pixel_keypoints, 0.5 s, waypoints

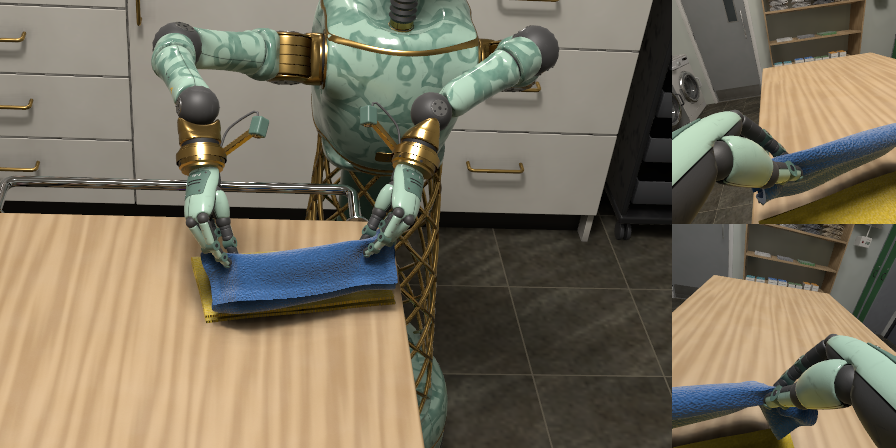R -136 39 1445, 43 86 29, -41 47 -78, 0, tips 14 36 106, 13 52 106, 6 38 53. L 39 24 1485, -63 73 25, -30 -53 79, 0, tips 14 -39 105, 13 -56 105, 6 -38 53. Camera 1869, 7 -80 -60

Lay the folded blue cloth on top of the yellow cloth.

R348421541391536537383545537t501521492i503482493 L576425538518517537523530535t500483493i503517494m500500500
